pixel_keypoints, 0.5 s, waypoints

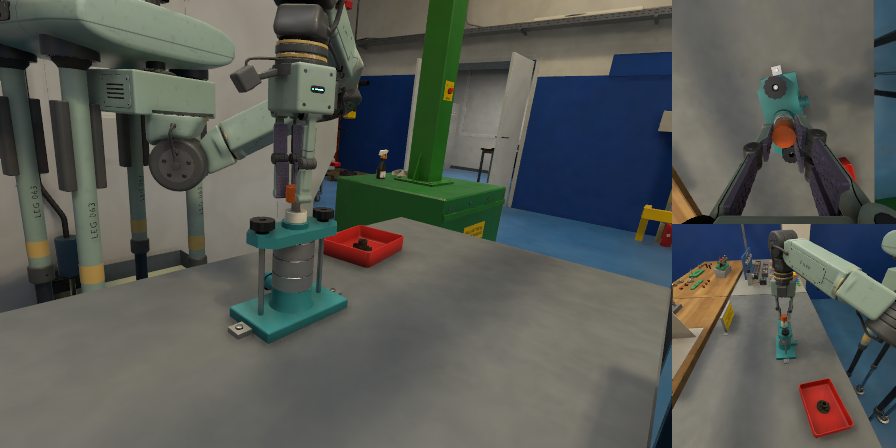R -52 -50 493, -7 96 26, -55 -26 79, 26. Base. Camera 273, 7 -96 -27

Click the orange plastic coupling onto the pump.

R464298498473448479448434518 B500500500
